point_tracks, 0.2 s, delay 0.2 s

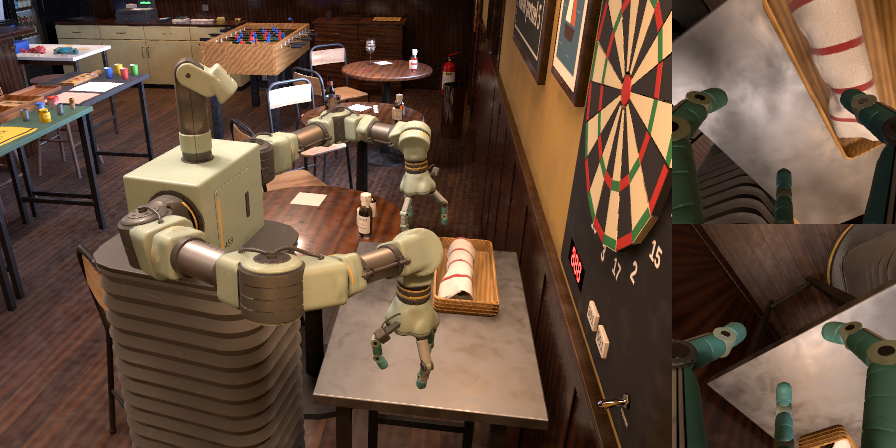R 137 262 1141, 1 90 43, -32 -40 86, 80, tips 0 -48 147, 42 24 147, -42 24 147. L 231 -7 1695, 11 91 41, 98 -2 -21, 116, tips 0 66 147, 57 -33 147, -57 -33 147. Base. Camera 876, -1 -90 -43
0: (411.6, 309.5, 1.089)
1: (420.6, 380.9, 1.098)
2: (398.0, 348.4, 1.184)
3: (0.000, -0.048, 0.147)
4: (0.042, 0.024, 0.147)
5: (-0.042, 0.024, 0.147)
10: (416.2, 179.7, 1.646)
11: (443.6, 219.8, 1.681)
12: (394.2, 221.0, 1.710)
13: (0.000, 0.066, 0.147)
14: (0.057, -0.033, 0.147)
15: (-0.057, -0.033, 0.147)
base: (0.000, 0.000, 0.000)

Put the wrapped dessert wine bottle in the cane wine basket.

done
